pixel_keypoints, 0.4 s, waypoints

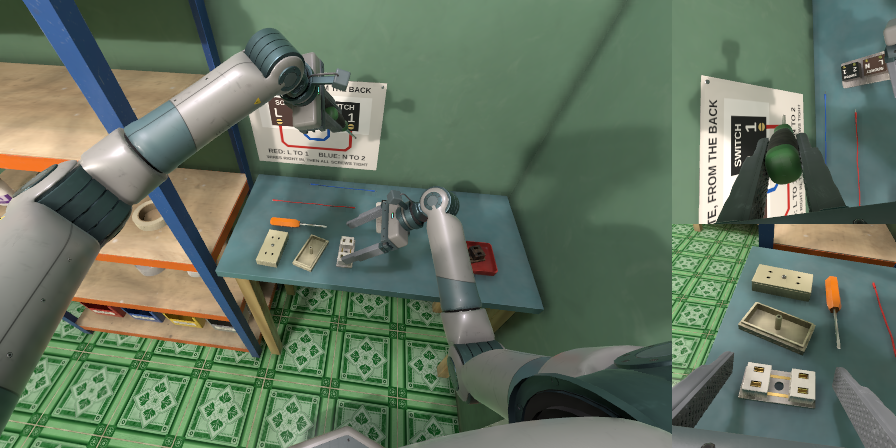R 38 46 833, -75 35 56, 14 -75 65, 110. L -1 -238 702, 35 1 94, 2 100 -2, 29. Base. Head -17 49. Camera 723, 0 -65 -76

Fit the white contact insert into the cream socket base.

R545511527506561526512506524 L477313500499356500498331500 B500500500
